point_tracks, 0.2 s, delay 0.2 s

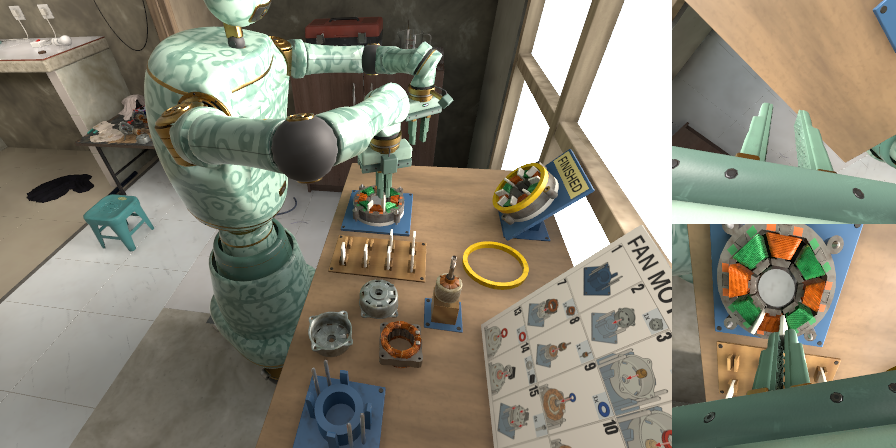R 113 -77 851, 6 76 65, 98 -16 10, 4. L 235 -247 1032, 7 76 64, -92 30 -25, 24. Base. Camera 593, -7 -76 -64
0: (383.7, 145.3, 0.774)
1: (377.5, 191.6, 0.850)
2: (387.2, 190.0, 0.852)
10: (419.7, 96.2, 0.954)
11: (409.8, 139.3, 1.026)
12: (423.1, 135.6, 1.037)
base: (0.000, 0.000, 0.000)

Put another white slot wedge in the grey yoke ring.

0: (383.5, 149.9, 0.781)
1: (378.1, 195.3, 0.858)
2: (386.2, 194.0, 0.860)
